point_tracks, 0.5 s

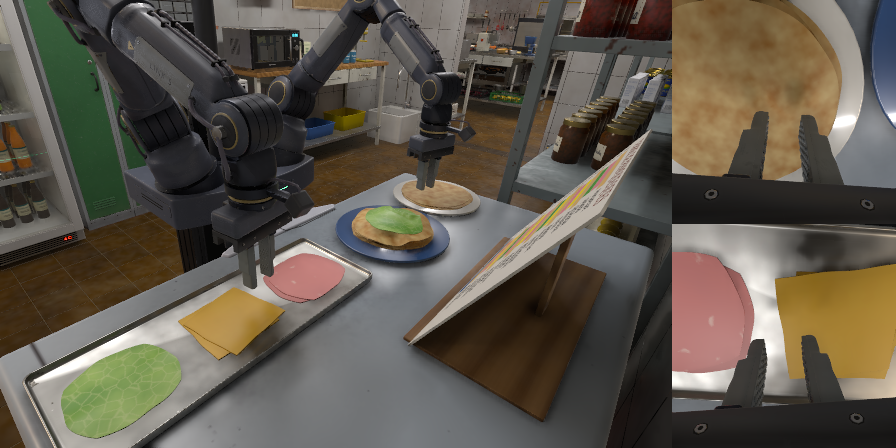R -117 75 573, -3 88 48, -54 39 -75, 26. L 222 -100 942, -4 88 47, -82 24 -52, 23. Base. Camera 402, 4 -88 -48
0: (252.0, 200.4, 0.515)
1: (267.9, 265.2, 0.590)
2: (246.6, 280.3, 0.556)
10: (432.3, 134.5, 0.886)
11: (418.4, 184.2, 0.931)
12: (430.6, 180.9, 0.954)
base: (0.000, 0.000, 0.000)

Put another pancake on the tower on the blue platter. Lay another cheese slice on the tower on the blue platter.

0: (236.1, 218.6, 0.507)
1: (253.4, 282.0, 0.582)
2: (231.7, 298.7, 0.546)
10: (432.3, 134.5, 0.886)
11: (418.5, 184.2, 0.931)
12: (430.6, 180.9, 0.954)
